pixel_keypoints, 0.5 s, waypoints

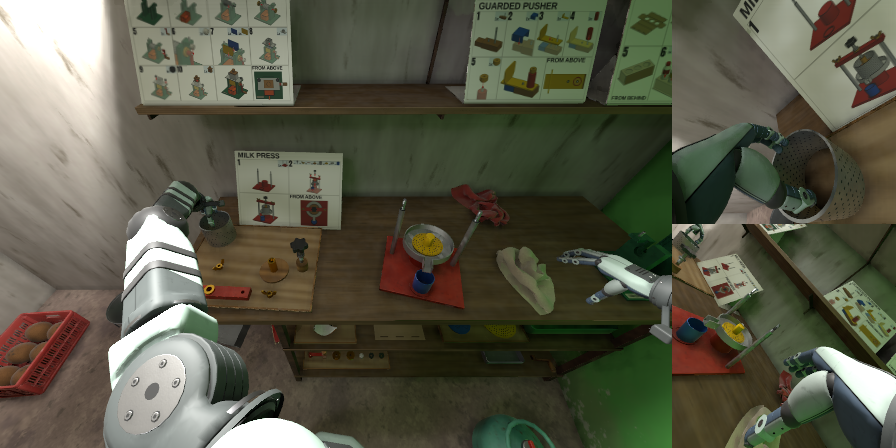R 542 123 547, -14 39 91, -31 -89 33, 81, tips 13 -10 103, 18 89 104, 3 90 105, -11 90 102. L -447 -24 885, 0 71 70, 29 67 -68, 62, tips 13 -2 104, 20 -77 105, 5 -77 105, -8 -34 55. Base. Head 37 44. Camera 710, 0 -72 -69

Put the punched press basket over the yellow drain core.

R807561500t500500500 L367461526379508528380489519t500500500i500500500m500500500r500500500 B500500500
